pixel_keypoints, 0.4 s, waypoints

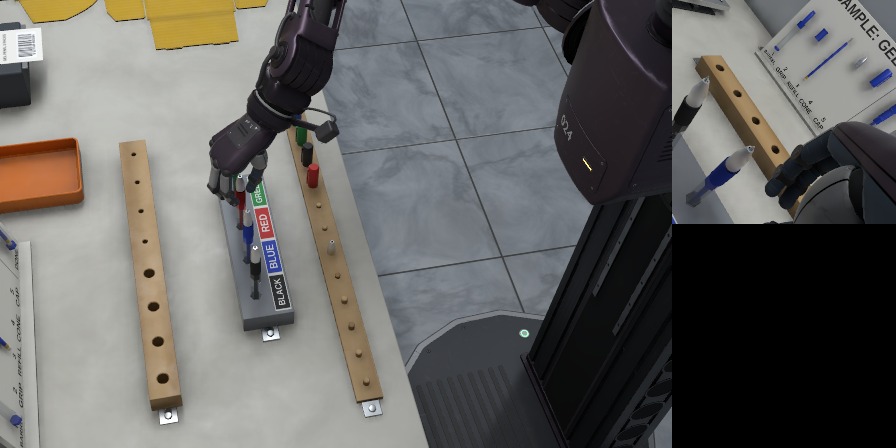R -128 -44 1296, -6 60 79, -84 40 -37, 16, tips 11 24 105, 20 53 106, 5 52 105, -9 34 55, -18 33 50. Base. Camera 1146, 6 -60 -80

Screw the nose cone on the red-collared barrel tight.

R409337514420420513400434514t502503500i500499500m499501500r500500499l500500500 B500500500
